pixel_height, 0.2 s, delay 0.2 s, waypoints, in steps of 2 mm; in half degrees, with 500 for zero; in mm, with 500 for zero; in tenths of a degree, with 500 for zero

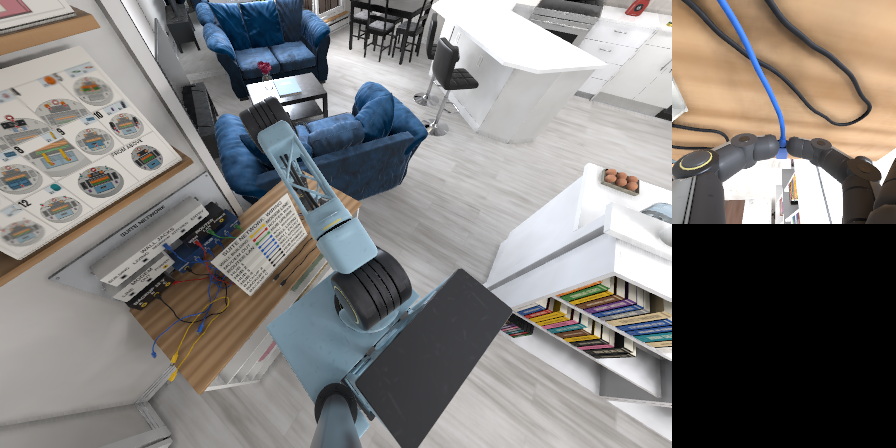R -88 1036 725, 39 91 -14, 48 -7 87, 7, tips 0 -18 159, 30 126 155, 0 13 161, -30 103 174. Base. Camera 1898, 0 84 54, 100 0 0

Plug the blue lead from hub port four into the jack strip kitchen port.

R317208451499481501493t500509495i500500500m500486492r500504498
